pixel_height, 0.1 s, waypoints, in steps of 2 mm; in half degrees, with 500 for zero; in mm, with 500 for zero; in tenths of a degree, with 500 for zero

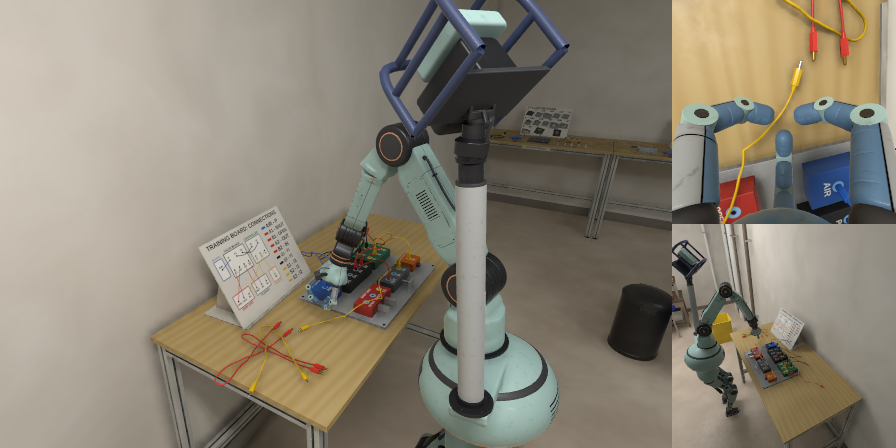R -50 753 1122, -36 92 -15, -39 0 92, 22, tips 0 -19 133, 17 10 133, -17 10 133. Base. Camera 1661, 0 39 92, 100 0 0

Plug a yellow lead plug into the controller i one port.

R317306450481539498500t500499500i501501500m499500499 B500499500
